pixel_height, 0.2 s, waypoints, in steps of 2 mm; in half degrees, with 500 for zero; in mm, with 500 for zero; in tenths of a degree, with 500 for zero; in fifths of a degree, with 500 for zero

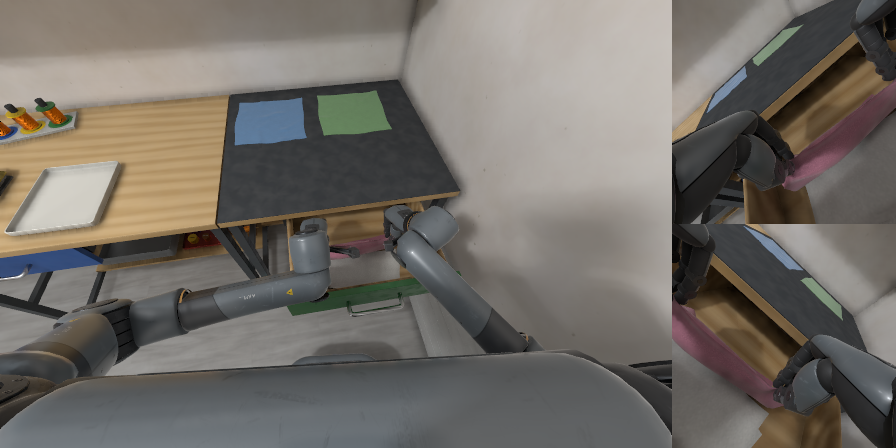R 154 623 365, 0 100 1, -25 -1 97, 0, tips 15 35 123, 24 48 124, 6 46 123, -14 43 56. L -42 623 330, 0 100 2, 9 2 -100, 0, tips 18 -39 122, 24 -53 125, 6 -46 123, -14 -43 56. Base. Head -3 57. Camera 1389, 0 84 54, 100 0 0

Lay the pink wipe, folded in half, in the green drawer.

R389235381497500499500t505531487i499484492m500488492r500500500 L320246381498500500500t502475488i499515493m500512492r500500500
